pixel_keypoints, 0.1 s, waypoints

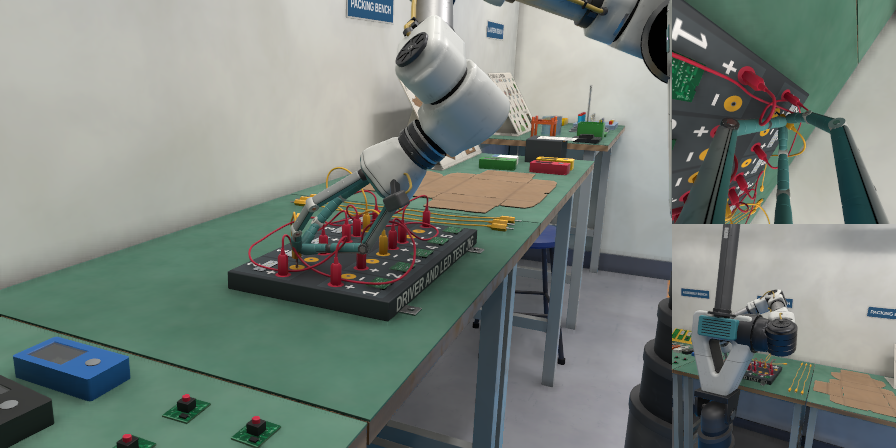R -45 31 866, -69 59 41, -60 -79 12, 1, tips 0 -2 196, 8 4 198, -9 4 199. Base. Camera 1102, 1 -97 -25

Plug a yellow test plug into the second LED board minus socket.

R531451500471538500464523499t500502499i487494495m514494495 B500500500
